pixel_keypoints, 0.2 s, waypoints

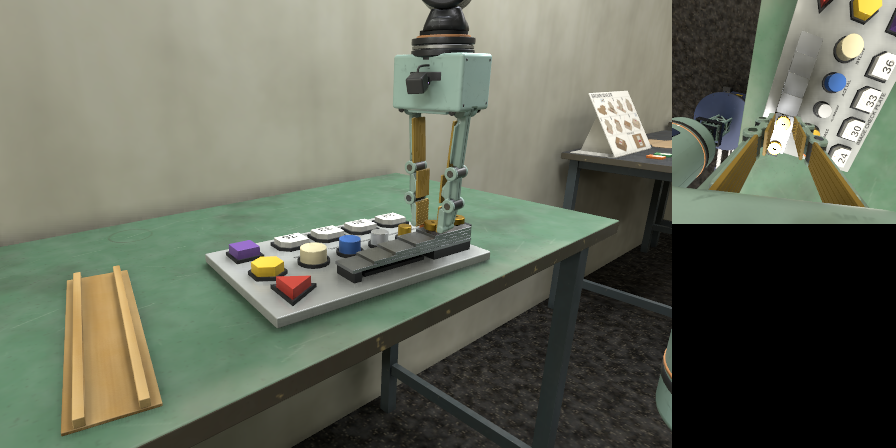R 155 -17 752, 1 95 31, -70 -22 68, 36. Base. Camera 1153, 0 -95 -31

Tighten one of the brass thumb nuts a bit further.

R600370500612486511578479491 B500500500
